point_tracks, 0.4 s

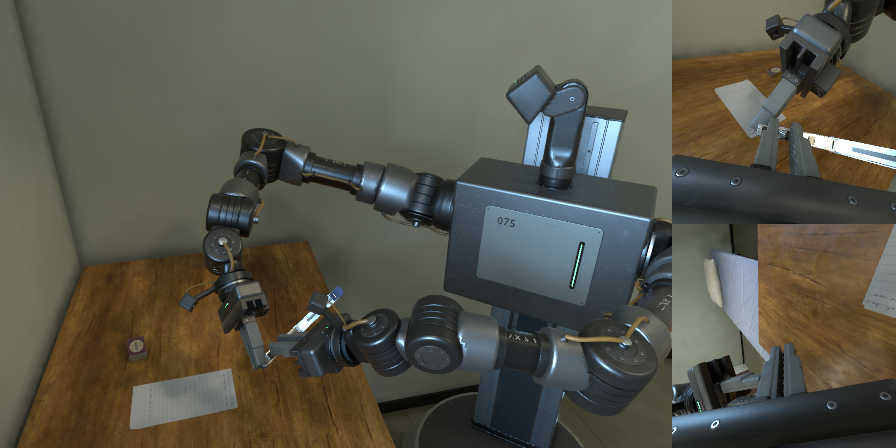R -129 228 870, 37 85 -37, -44 52 74, 3. L -92 202 868, -79 15 60, 51 -38 77, 13. Camera 698, 0 -90 -44
0: (236.5, 294.5, 0.915)
1: (260.3, 356.5, 0.862)
2: (255.8, 361.0, 0.879)
10: (336.2, 342.4, 0.796)
11: (285.6, 338.1, 0.880)
12: (273.8, 349.2, 0.855)

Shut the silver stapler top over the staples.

0: (236.5, 294.4, 0.915)
1: (260.0, 356.8, 0.863)
2: (256.2, 360.7, 0.878)
10: (354.1, 325.4, 0.787)
11: (301.4, 323.2, 0.872)
12: (289.9, 334.0, 0.846)
